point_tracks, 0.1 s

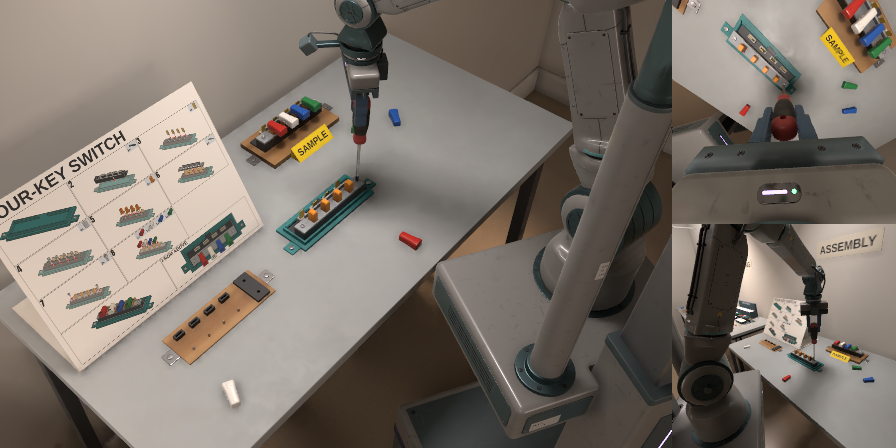R 40 -198 1344, 0 67 75, -12 -74 66, 31. Base. Camera 1076, 1 -67 -75
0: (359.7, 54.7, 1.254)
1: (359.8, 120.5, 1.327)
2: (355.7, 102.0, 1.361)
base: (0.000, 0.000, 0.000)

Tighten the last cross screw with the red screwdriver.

0: (359.5, 56.2, 1.257)
1: (354.3, 119.8, 1.333)
2: (360.9, 105.3, 1.359)
